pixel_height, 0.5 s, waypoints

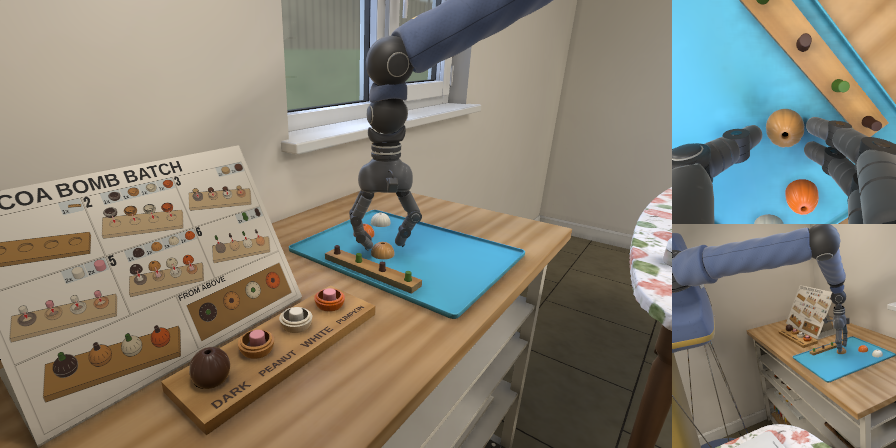R 99 370 840, 0 100 1, -100 0 -1, 49, tips 0 -36 177, 15 34 178, -15 35 178. Base. Camera 415, -1 37 93, 100 1 0

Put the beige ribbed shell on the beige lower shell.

R382244027500500500487t500508500i500493500m500492500 B500500500
